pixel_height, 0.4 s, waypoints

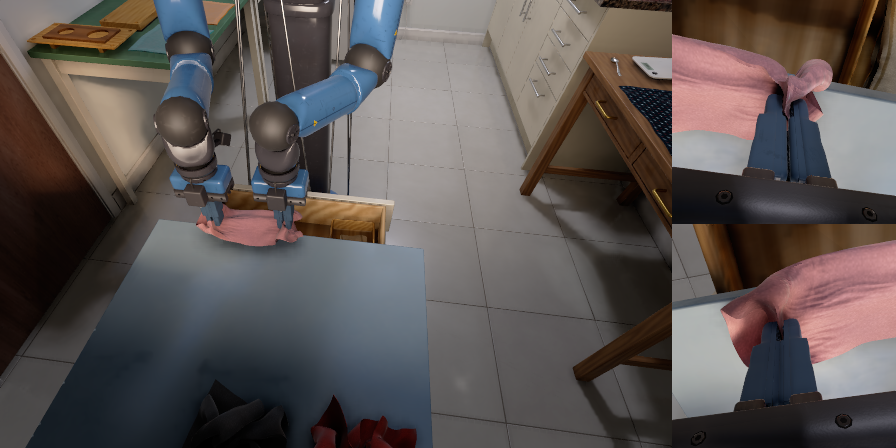R -229 554 484, 0 100 0, 99 0 -11, 3. L -88 556 480, 0 100 0, 99 0 -11, 6. Base. Camera 727, 2 76 65, 100 -3 0

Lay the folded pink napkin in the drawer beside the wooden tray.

R229195175500500500501 L295198176500500500499 B500500500
